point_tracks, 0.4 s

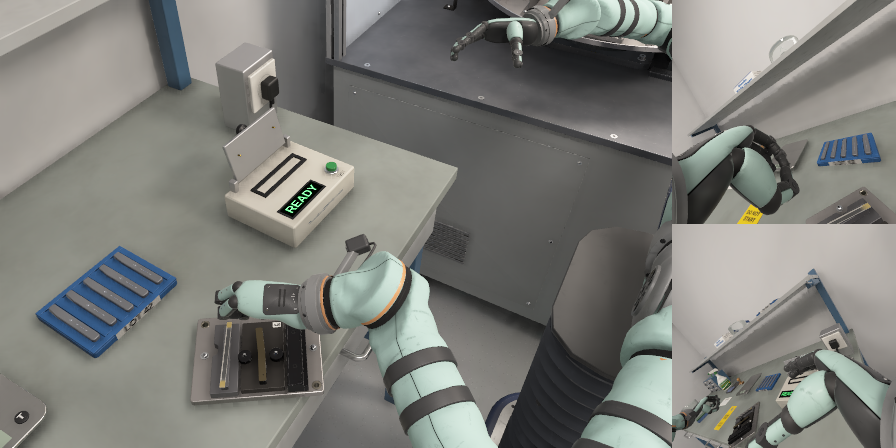R 238 -264 943, -43 74 -51, -90 -28 34, 81, tips 13 -10 103, 18 89 104, 3 90 105. L -118 107 723, -48 37 80, 88 21 43, 0, tips 15 -33 88, 17 -43 88, 5 -37 61. Camera 743, 0 -71 -70
0: (506.9, 12.7, 1.005)
1: (517.5, 61.6, 0.926)
2: (454.8, 49.6, 0.960)
3: (0.013, -0.010, 0.103)
4: (0.018, 0.089, 0.104)
5: (0.003, 0.090, 0.105)
10: (277.4, 283.2, 0.628)
11: (245.1, 312.8, 0.728)
12: (229.4, 310.4, 0.719)
13: (0.015, -0.033, 0.088)
14: (0.017, -0.043, 0.088)
15: (0.005, -0.037, 0.061)

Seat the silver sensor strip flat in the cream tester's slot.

0: (506.7, 13.3, 1.005)
1: (517.3, 62.2, 0.927)
2: (454.6, 50.1, 0.961)
10: (258.0, 274.6, 0.693)
11: (227.0, 315.1, 0.783)
12: (211.7, 311.0, 0.774)
13: (0.015, -0.029, 0.090)
14: (0.015, -0.050, 0.092)
15: (0.005, -0.037, 0.062)
